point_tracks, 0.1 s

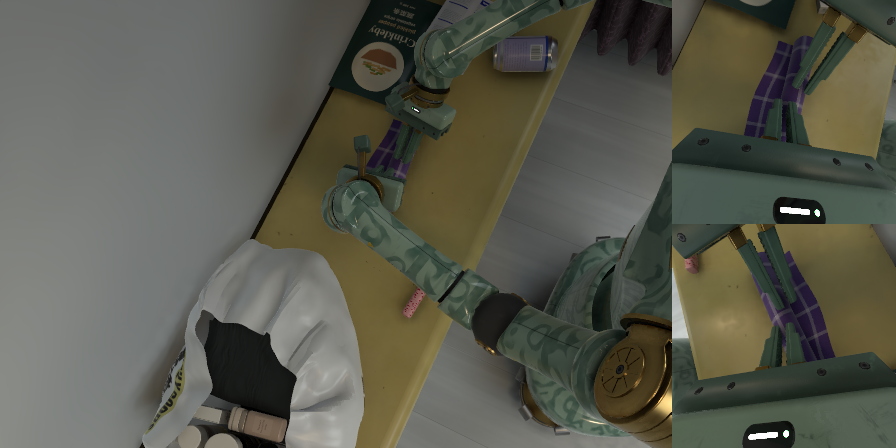R 125 -129 1274, -24 73 64, -80 -53 30, 7. L 89 -93 1265, 31 -32 89, 94 26 -23, 8. Base. Camera 1890, -15 -30 -94
0: (423.9, 97.9, 1.197)
1: (408.9, 156.8, 1.270)
2: (396.6, 149.4, 1.278)
10: (365.5, 190.7, 1.158)
11: (390.6, 174.1, 1.262)
12: (376.2, 170.4, 1.268)
base: (0.000, 0.000, 0.000)

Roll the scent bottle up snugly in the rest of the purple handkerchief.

0: (417.8, 96.7, 1.206)
1: (402.7, 154.9, 1.279)
2: (390.2, 146.9, 1.288)
10: (371.3, 191.7, 1.150)
11: (395.4, 174.5, 1.255)
12: (380.2, 171.0, 1.261)
